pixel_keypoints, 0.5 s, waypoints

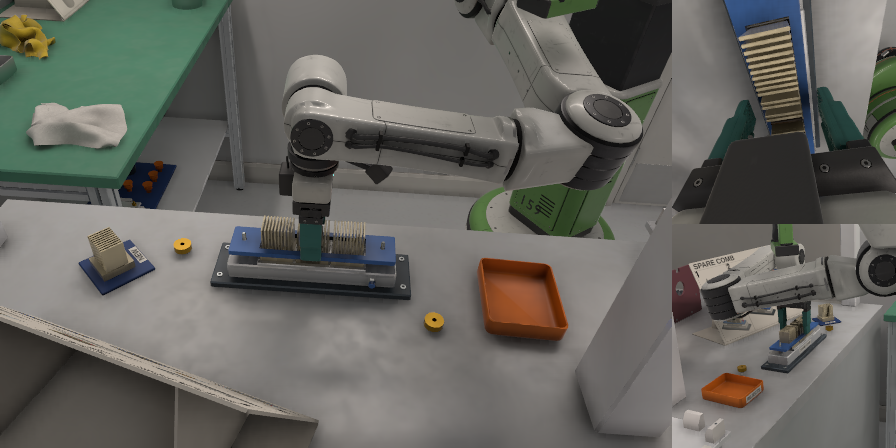R -33 14 794, -4 76 65, 6 -65 76, 70. Base. Camera 608, 4 -76 -65

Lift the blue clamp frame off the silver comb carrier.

R478426513474556512479495511 B500500500
